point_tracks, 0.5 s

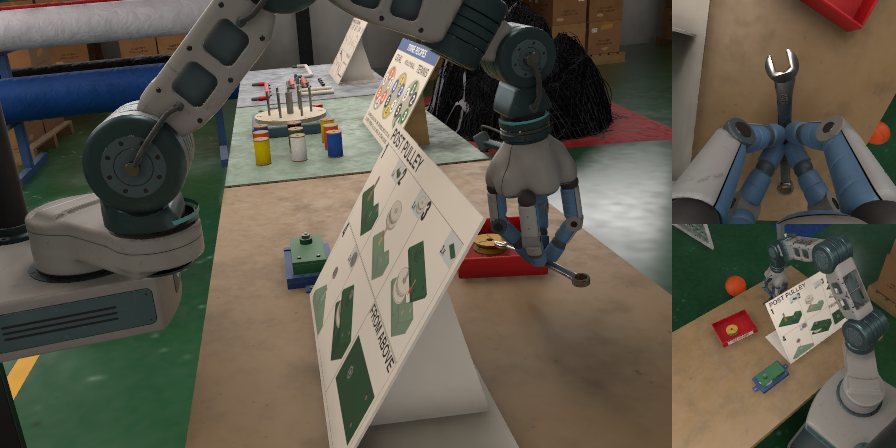R 270 34 891, 22 89 39, 91 -4 -42, 5, tips 0 -11 158, 14 0 158, 0 13 159, -12 0 158. Base. Camera 471, -8 -93 -35
0: (528.3, 164.9, 0.844)
1: (528.3, 249.0, 0.896)
2: (547.8, 248.5, 0.886)
3: (0.000, -0.011, 0.158)
4: (0.014, 0.000, 0.158)
5: (0.000, 0.013, 0.159)
6: (-0.012, 0.000, 0.158)
base: (0.000, 0.000, 0.000)

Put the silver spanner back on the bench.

0: (560.0, 206.3, 0.746)
1: (549.4, 301.4, 0.792)
2: (567.3, 303.1, 0.784)
3: (0.000, 0.015, 0.141)
4: (-0.021, 0.000, 0.132)
5: (0.000, -0.024, 0.131)
6: (0.022, 0.000, 0.132)
